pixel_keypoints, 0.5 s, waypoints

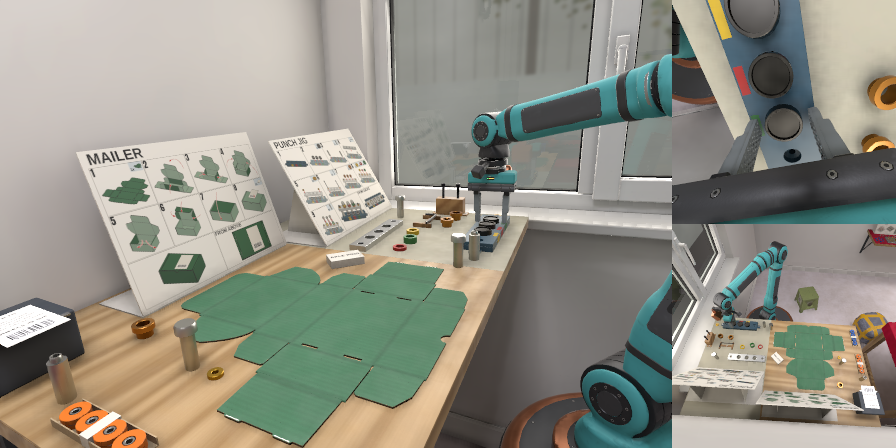R 403 -17 1073, 7 96 26, -87 -7 49, 54. Camera 331, -7 -96 -27

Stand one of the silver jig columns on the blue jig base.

R653407477668478478637476479
